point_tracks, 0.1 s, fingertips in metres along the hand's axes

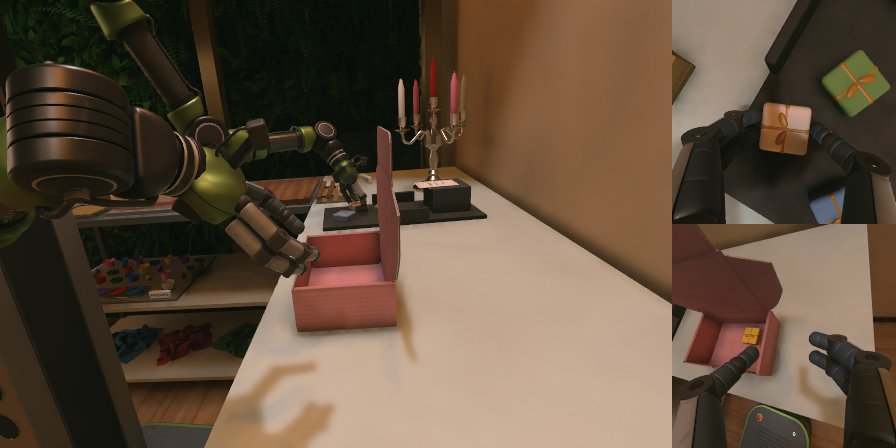R -46 19 427, 70 52 48, 21 50 -84, 54, tips 0 -36 145, 12 35 146, -12 35 147. L 71 -66 1157, 37 79 49, 44 32 -84, 53, tips 0 37 145, 12 -32 147, -12 -33 147. Base. Camera 331, -8 -95 -31
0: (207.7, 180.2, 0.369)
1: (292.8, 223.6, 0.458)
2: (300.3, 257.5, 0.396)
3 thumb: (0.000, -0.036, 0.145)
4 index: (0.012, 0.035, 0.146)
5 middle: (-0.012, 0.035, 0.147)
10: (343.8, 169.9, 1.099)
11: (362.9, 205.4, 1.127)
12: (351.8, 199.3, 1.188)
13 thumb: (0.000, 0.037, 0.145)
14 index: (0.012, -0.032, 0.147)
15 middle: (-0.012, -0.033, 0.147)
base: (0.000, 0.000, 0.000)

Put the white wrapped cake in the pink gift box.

0: (207.8, 180.2, 0.369)
1: (292.9, 223.5, 0.458)
2: (300.4, 257.6, 0.396)
4 index: (0.012, 0.036, 0.146)
10: (343.8, 170.3, 1.099)
11: (361.3, 204.9, 1.136)
12: (353.0, 200.3, 1.181)
13 thumb: (0.000, 0.035, 0.146)
14 index: (0.012, -0.028, 0.147)
15 middle: (-0.012, -0.028, 0.147)
